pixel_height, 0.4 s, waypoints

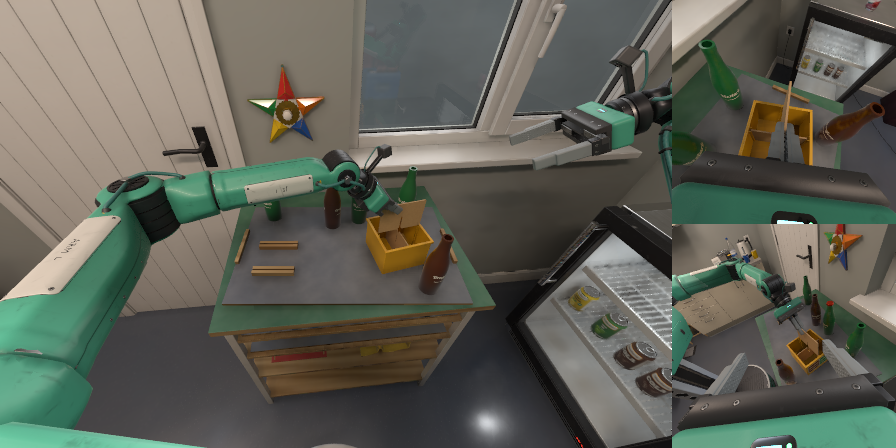R 358 231 454, -86 49 12, 19 11 98, 110. L 157 437 533, 72 67 20, 27 0 -96, 2. Camera 629, 0 68 73, 100 0 0

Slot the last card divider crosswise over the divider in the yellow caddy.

L394211177500500500498
